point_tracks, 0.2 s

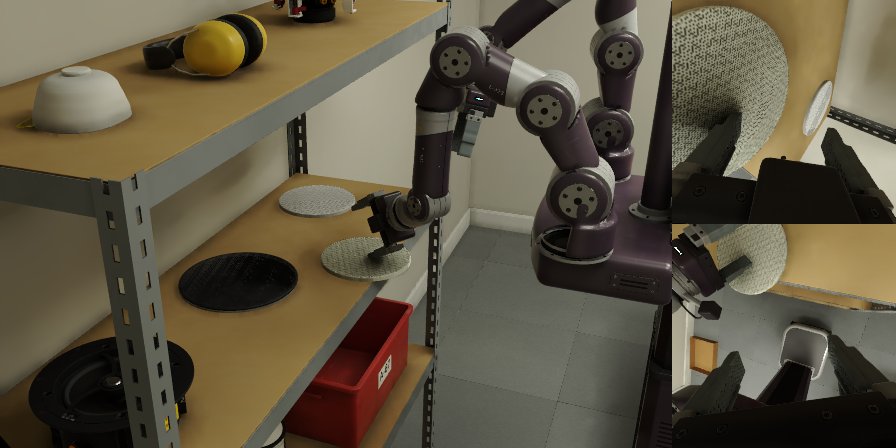R 264 -159 1630, -24 96 17, 0 -18 98, 94. L 66 12 1603, -46 24 85, -33 -94 8, 93. Camera 741, -2 -91 -42
0: (475.4, 91.5, 1.609)
1: (464.6, 149.9, 1.574)
2: (455.9, 145.4, 1.686)
10: (397.7, 214.7, 1.501)
11: (357.9, 203.2, 1.608)
12: (375.8, 254.7, 1.598)

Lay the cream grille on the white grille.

0: (475.4, 91.6, 1.609)
1: (464.5, 149.9, 1.574)
2: (455.9, 145.4, 1.686)
10: (398.2, 211.8, 1.497)
11: (358.3, 200.5, 1.604)
12: (376.7, 252.2, 1.595)
